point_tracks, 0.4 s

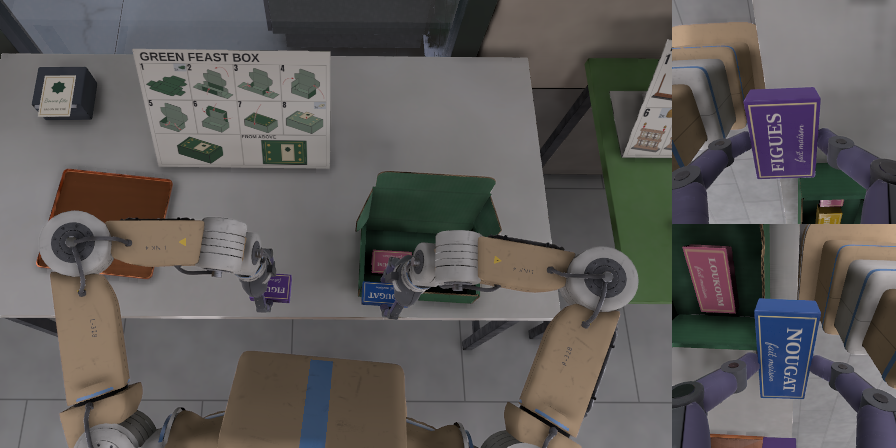R 99 138 1162, -28 31 91, -6 94 -34, 39, tips 0 -28 146, 0 28 146. L -133 125 1165, 13 35 93, 6 -94 34, 49, tips 0 33 146, 0 -33 146. Base. Camera 1297, 1 -34 -94
0: (408.4, 278.5, 1.054)
1: (385.0, 277.7, 1.172)
2: (384.2, 306.4, 1.152)
3: (0.000, -0.028, 0.146)
4: (0.000, 0.028, 0.146)
10: (253.5, 269.1, 1.054)
11: (270.6, 268.8, 1.177)
12: (267.2, 302.4, 1.154)
13: (0.000, 0.033, 0.146)
14: (0.000, -0.033, 0.146)
base: (0.000, 0.000, 0.000)

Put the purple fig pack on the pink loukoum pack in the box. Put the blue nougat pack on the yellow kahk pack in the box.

0: (405.2, 277.8, 1.053)
1: (382.3, 280.6, 1.170)
2: (381.7, 302.2, 1.155)
3: (0.000, -0.018, 0.143)
4: (0.000, 0.014, 0.142)
10: (250.3, 268.6, 1.055)
11: (267.7, 271.8, 1.176)
12: (265.0, 298.4, 1.157)
13: (0.000, 0.023, 0.144)
14: (0.000, -0.018, 0.144)
base: (0.005, -0.025, -0.002)
